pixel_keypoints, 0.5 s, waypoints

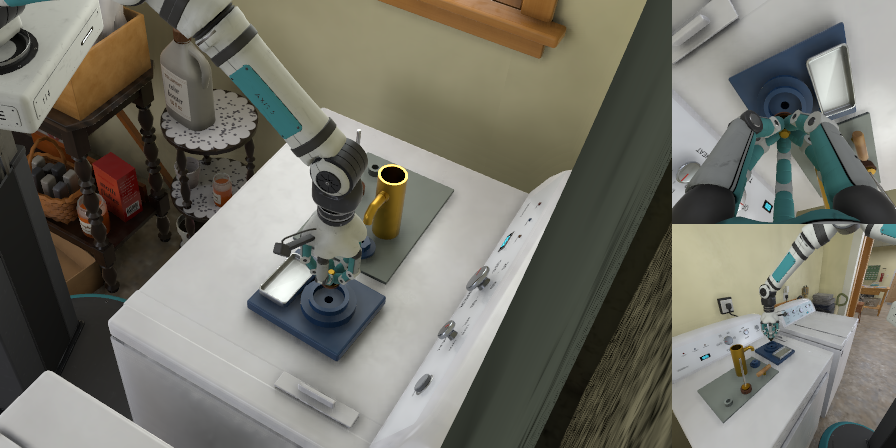R -7 84 1386, -5 68 74, 37 -67 64, 7, tips 0 -11 145, 11 -4 145, 7 10 145, -7 9 145, -10 -3 145. Base. Camera 1190, 5 -68 -73

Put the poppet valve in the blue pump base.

R497520515490601511498575518t500524482i466512469m481470469r520472470l533511469
